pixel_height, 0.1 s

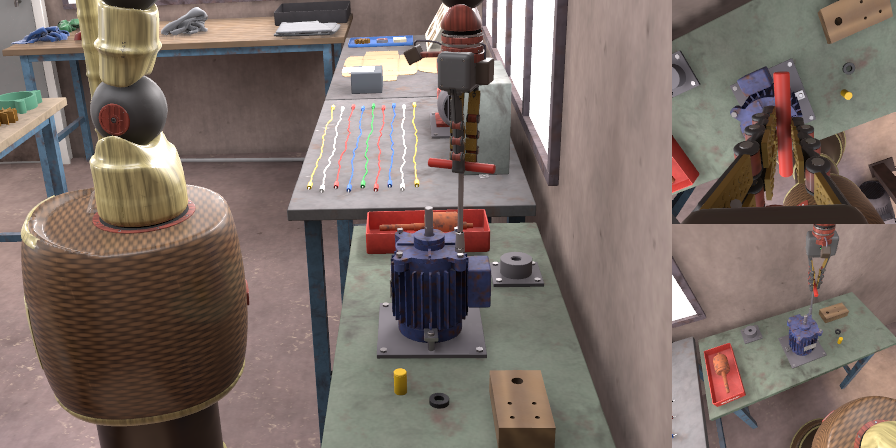R 178 447 1308, -1 100 0, -43 0 -91, 13. Base. Camera 796, -2 39 92, 100 5 0

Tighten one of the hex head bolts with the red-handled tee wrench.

R460158349500450500487 B500500500
